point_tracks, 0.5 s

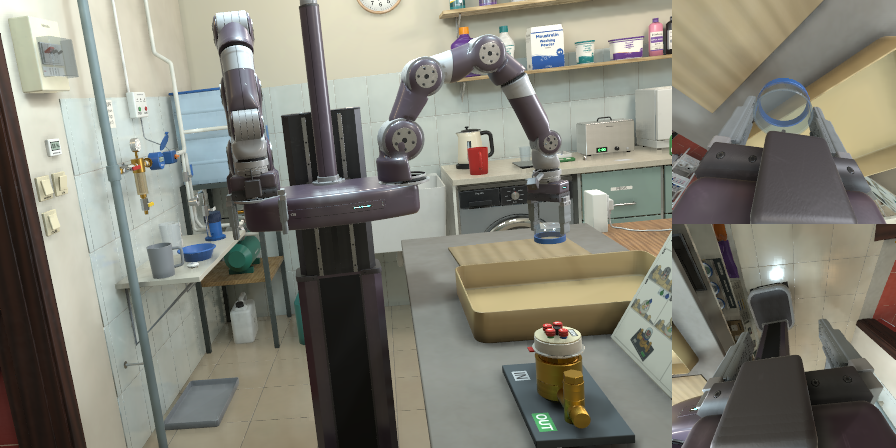R -161 14 1346, 11 97 20, -99 11 -2, 94. L 560 8 1644, 12 97 20, 61 9 -78, 77. Base. Camera 1394, -11 -97 -20
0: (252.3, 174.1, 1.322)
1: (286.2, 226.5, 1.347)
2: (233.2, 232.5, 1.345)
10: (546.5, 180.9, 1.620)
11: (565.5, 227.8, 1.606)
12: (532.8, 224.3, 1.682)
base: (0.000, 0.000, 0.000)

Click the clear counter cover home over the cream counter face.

0: (252.3, 174.2, 1.321)
1: (286.3, 226.6, 1.346)
2: (233.3, 232.7, 1.344)
10: (546.7, 182.1, 1.503)
11: (561.4, 233.7, 1.486)
12: (537.0, 228.2, 1.566)
